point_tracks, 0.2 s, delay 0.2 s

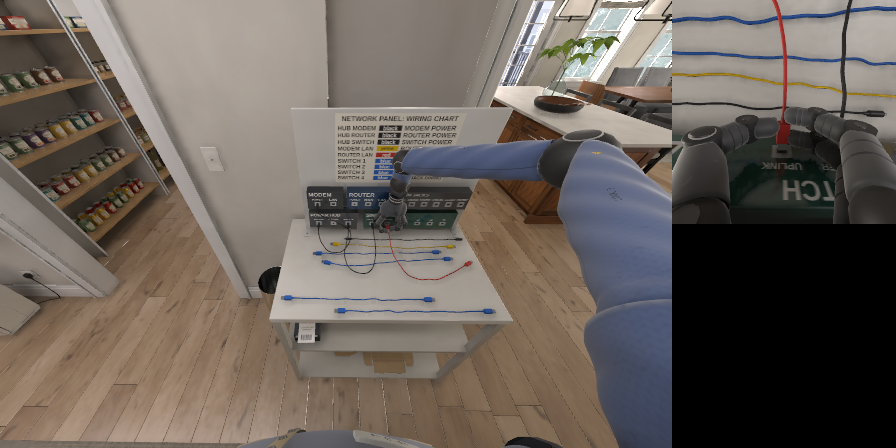R 242 28 1050, -2 70 71, -100 -2 -1, 7, tips 0 -17 158, 15 9 160, -15 16 160. Base. Head 0 42. Camera 808, 0 -74 -67
0: (391.8, 209.9, 0.965)
1: (389.5, 229.1, 1.050)
2: (383.8, 229.0, 1.050)
3: (0.000, -0.017, 0.158)
4: (0.015, 0.009, 0.160)
5: (-0.015, 0.016, 0.160)
base: (0.000, 0.000, 0.000)
head: (0.000, 0.734)

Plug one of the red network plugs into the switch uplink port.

0: (391.6, 209.0, 0.968)
1: (388.7, 228.1, 1.054)
2: (384.4, 228.0, 1.054)
3: (0.000, -0.004, 0.151)
4: (0.015, -0.001, 0.154)
5: (-0.015, 0.005, 0.155)
head: (0.002, 0.733)
